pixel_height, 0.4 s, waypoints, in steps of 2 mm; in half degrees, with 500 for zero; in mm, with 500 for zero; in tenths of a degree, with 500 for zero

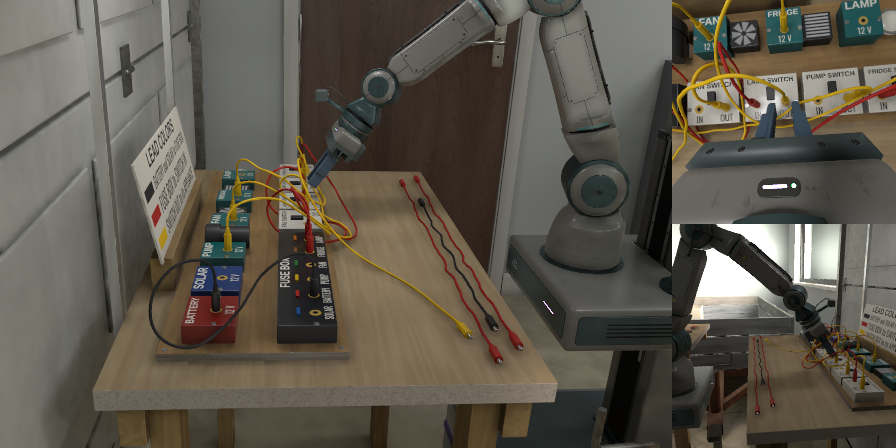R -30 407 1301, -57 82 -4, -7 0 100, 22. Base. Camera 1266, 1 36 93, 100 -3 0

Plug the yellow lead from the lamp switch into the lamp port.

R339151464482520474500 B500500500
